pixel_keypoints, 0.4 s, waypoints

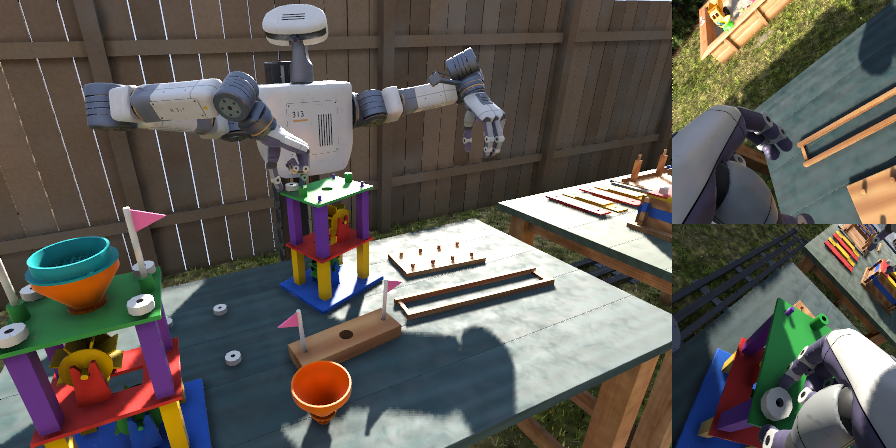R -102 -92 869, 3 92 39, 85 -24 48, 23, tips 15 20 124, 15 73 126, 6 43 74, -10 40 66, -22 39 59. L 364 -191 984, 4 92 39, -39 -35 85, 60, tips 15 -9 124, 24 -84 125, 6 -84 125, -10 -40 66, -22 -40 59. Base. Camera 529, -4 -92 -40

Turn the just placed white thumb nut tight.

R450358500454442493456434507t500500500i500500500m500500500r500500500l500500499 L646314500631384497651392504t500500500i500499500m500500500r500500499l500500500 B500500500
